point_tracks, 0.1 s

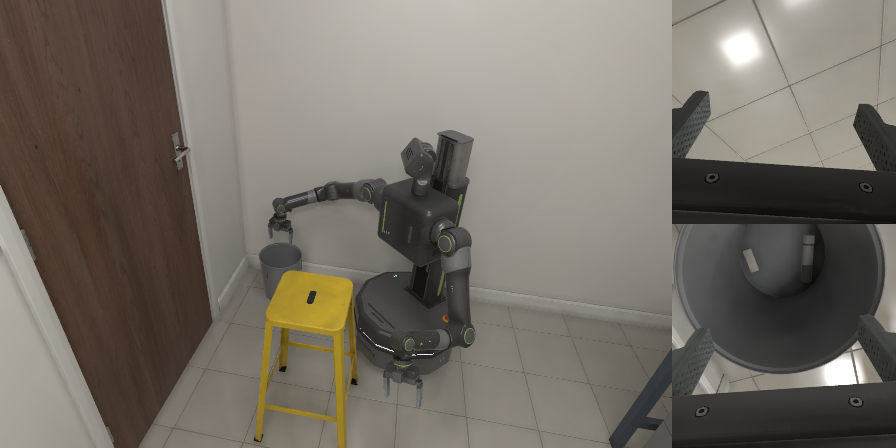R -300 81 2252, -4 85 53, 92 24 -31, 110. L 231 607 1443, 2 99 13, 81 6 -58, 110. Camera 1660, 4 -85 -53
0: (279.1, 219.2, 2.188)
1: (269.4, 235.0, 2.272)
2: (290.3, 241.0, 2.231)
10: (401.6, 364.7, 1.427)
11: (418.8, 403.1, 1.406)
12: (385.0, 391.6, 1.481)

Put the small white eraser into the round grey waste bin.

0: (278.5, 220.4, 2.178)
1: (268.7, 236.2, 2.262)
2: (289.8, 242.3, 2.222)
10: (401.6, 364.7, 1.427)
11: (418.9, 403.1, 1.406)
12: (385.1, 391.6, 1.481)
